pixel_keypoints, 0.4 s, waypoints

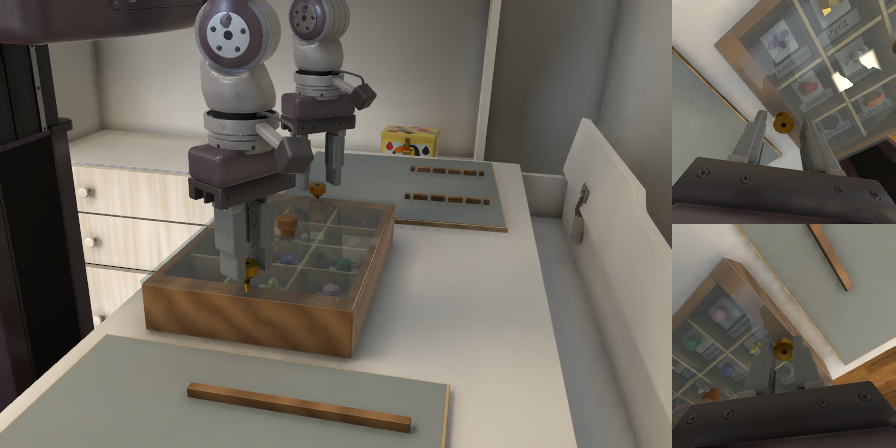R -91 37 630, -3 93 37, -66 26 -70, 24. L -27 -67 901, -2 93 37, -85 18 -50, 42. Base. Camera 361, 2 -93 -37

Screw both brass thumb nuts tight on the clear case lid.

R406389505418554490402564517 L482317504464443505497435501 B500500500
